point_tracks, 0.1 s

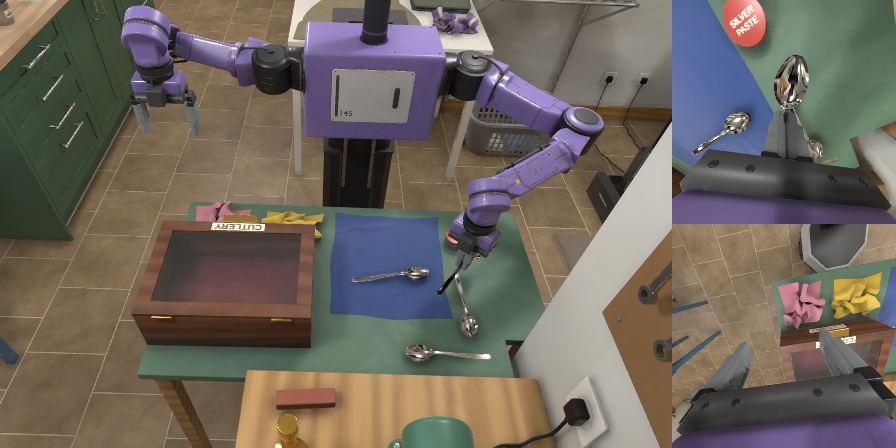R -358 -211 1021, -4 68 73, 100 2 3, 94. L 296 87 1091, -4 68 73, 76 50 -42, 6. Base. Camera 931, 4 -68 -73
0: (156.8, 75.2, 0.934)
1: (143.3, 124.7, 1.020)
2: (196.4, 126.3, 1.023)
10: (476.3, 225.6, 1.002)
11: (467.7, 263.5, 1.085)
12: (458.0, 257.6, 1.096)
base: (0.000, 0.000, 0.000)

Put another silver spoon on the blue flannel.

0: (156.7, 75.1, 0.934)
1: (143.2, 124.7, 1.020)
2: (196.4, 126.3, 1.023)
10: (456.9, 224.0, 1.004)
11: (448.1, 261.9, 1.086)
12: (441.7, 256.4, 1.097)
base: (0.000, 0.000, 0.001)
